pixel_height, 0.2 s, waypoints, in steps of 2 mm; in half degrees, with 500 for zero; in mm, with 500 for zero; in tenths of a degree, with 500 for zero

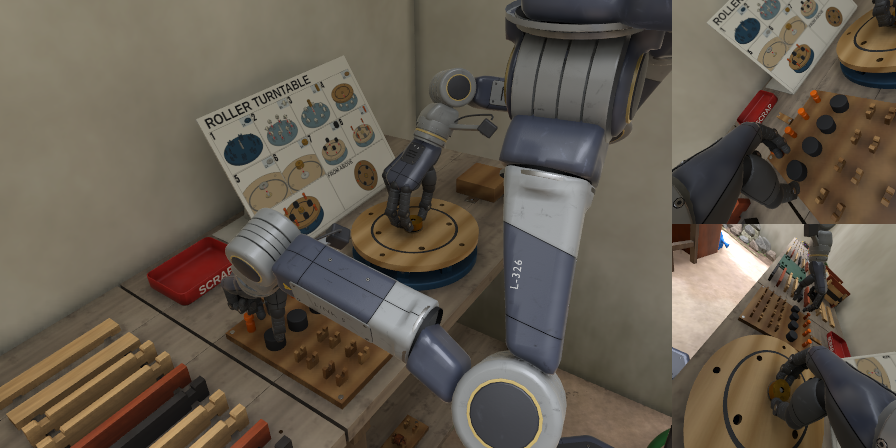R 92 540 860, 0 100 0, -77 0 -63, 24, tips 16 29 123, 24 68 125, 6 68 125, -10 42 56, -22 42 51. L -146 553 626, 0 100 0, 43 0 -90, 42, tips 15 -19 125, 24 -75 125, 7 -76 125, -10 -40 66, -21 -39 60. Base. Camera 1413, -5 53 85, 100 9 0

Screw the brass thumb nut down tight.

R412218436500555500486t501524492i498489497m500487495r500500500l500500501 L271320430500500500501t500500500i500500500m500500500r500500499l500499500 B500500500
